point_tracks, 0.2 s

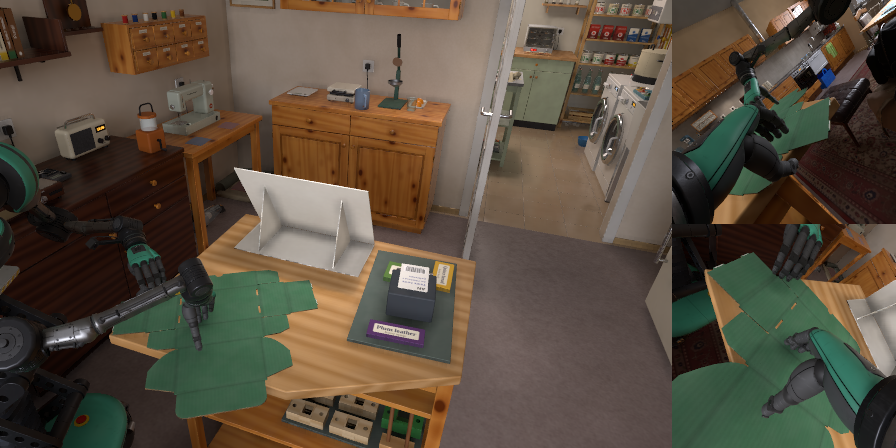R -335 258 1068, 2 93 36, -36 -33 87, 96, tips 15 -12 123, 21 106 124, 4 106 126, -13 107 122, -28 104 102. L -512 185 1201, 27 96 4, -50 11 86, 43, tips 15 -18 124, 21 -76 125, 4 -76 125, -13 -77 122, -28 -79 109. Base. Camera 791, 3 -87 -49
0: (188.2, 286.6, 1.025)
1: (197.7, 344.3, 1.018)
2: (193.3, 318.0, 1.119)
3: (0.015, -0.012, 0.123)
4: (0.021, 0.106, 0.124)
5: (0.004, 0.106, 0.126)
6: (-0.013, 0.107, 0.122)
7: (-0.028, 0.104, 0.102)
10: (132.7, 248.9, 1.197)
11: (144.1, 291.2, 1.228)
12: (147.2, 291.8, 1.174)
13: (0.015, -0.018, 0.124)
14: (0.021, -0.076, 0.125)
15: (0.004, -0.076, 0.125)
16: (-0.013, -0.077, 0.122)
17: (-0.028, -0.079, 0.109)
base: (0.000, 0.000, 0.000)

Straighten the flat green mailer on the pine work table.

0: (189.0, 288.4, 1.030)
1: (197.9, 346.0, 1.020)
2: (193.7, 320.4, 1.122)
5: (0.003, 0.109, 0.126)
10: (133.4, 249.4, 1.192)
11: (144.7, 291.9, 1.223)
12: (147.9, 292.6, 1.169)
13: (0.015, -0.017, 0.124)
15: (0.004, -0.077, 0.125)
